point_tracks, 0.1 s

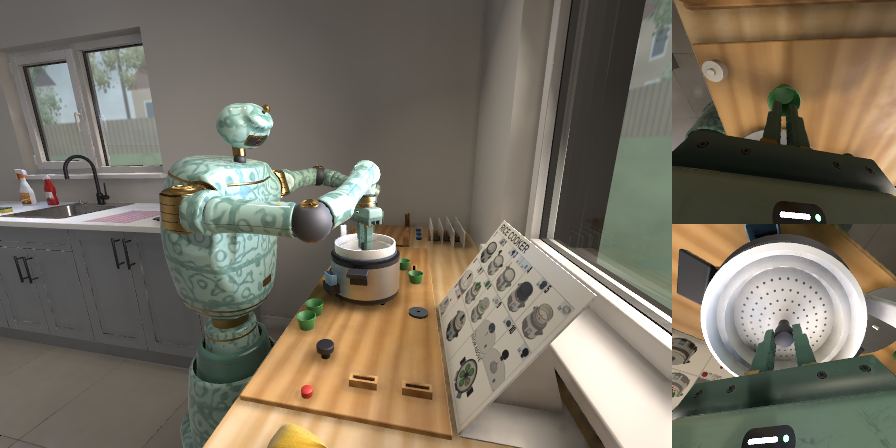R 88 64 923, 3 97 24, -47 -20 86, 24. L 149 60 1331, 3 97 24, 87 9 -48, 9. Base. Camera 457, -3 -97 -24
0: (363.6, 205.3, 0.895)
1: (367.9, 245.8, 0.904)
2: (360.0, 242.1, 0.942)
10: (368.7, 209.8, 1.303)
11: (371.8, 236.9, 1.324)
12: (365.7, 236.2, 1.338)
base: (0.000, 0.000, 0.000)

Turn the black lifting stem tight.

0: (363.8, 205.8, 0.895)
1: (370.8, 246.4, 0.903)
2: (357.6, 242.4, 0.945)
10: (368.8, 209.9, 1.303)
11: (371.9, 237.0, 1.324)
12: (365.8, 236.2, 1.338)
